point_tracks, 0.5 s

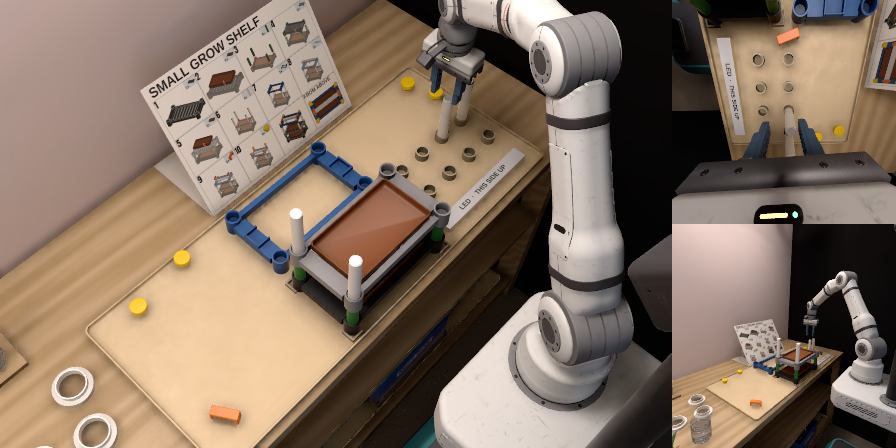R 218 -261 1490, -1 56 83, -78 -53 35, 40. Base. Camera 1286, 0 -55 -83
0: (453.5, 45.2, 1.390)
1: (457.9, 98.0, 1.480)
2: (432.8, 83.9, 1.500)
base: (0.000, 0.000, 0.000)

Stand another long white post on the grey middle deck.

0: (458.0, 42.7, 1.434)
1: (462.0, 93.9, 1.523)
2: (437.7, 80.3, 1.544)
